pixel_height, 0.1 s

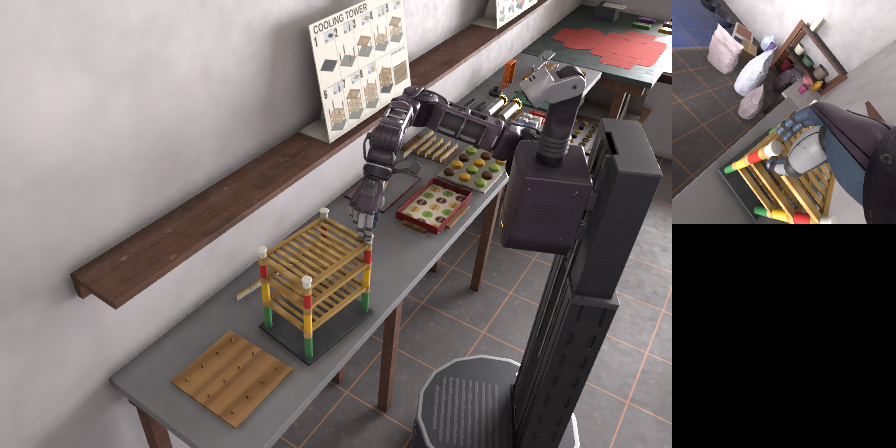R 84 818 1041, 0 100 0, -44 0 -90, 34, tips 13 18 105, 21 65 107, 6 65 108, -8 34 56, -18 33 50. Base. Camera 1090, 0 61 79, 100 -1 0

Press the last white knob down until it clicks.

R369232262500500500496t500500500i499496499m499496497r500500500l500500500 B500500500
